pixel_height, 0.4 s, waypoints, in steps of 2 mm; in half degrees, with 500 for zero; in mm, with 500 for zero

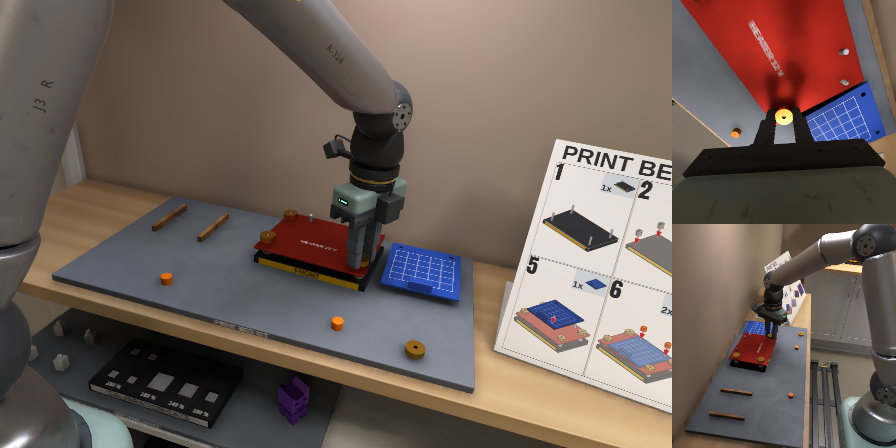R 71 348 565, 0 100 0, 70 0 71, 23. Camera 1261, 4 46 88, 100 -9 0

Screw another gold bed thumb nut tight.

R360255457500602499489
